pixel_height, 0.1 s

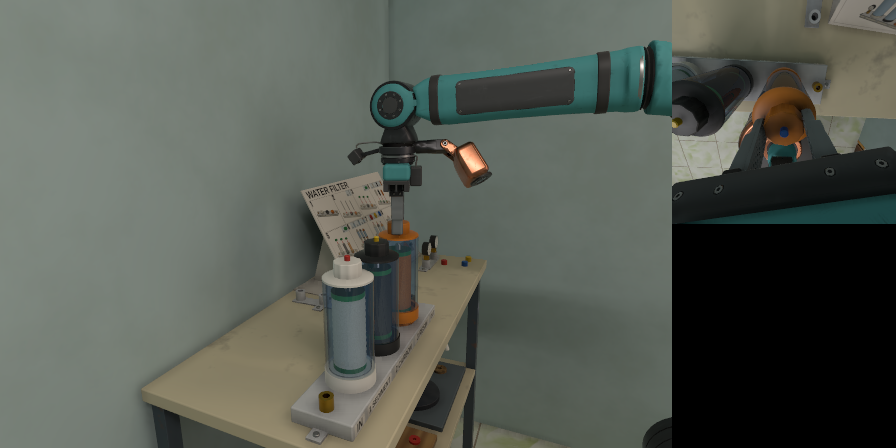R 114 195 813, 0 100 0, 19 0 98, 42. Camera 421, -1 23 97, 100 3 0

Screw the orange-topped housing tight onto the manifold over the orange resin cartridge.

R397224224500500500512
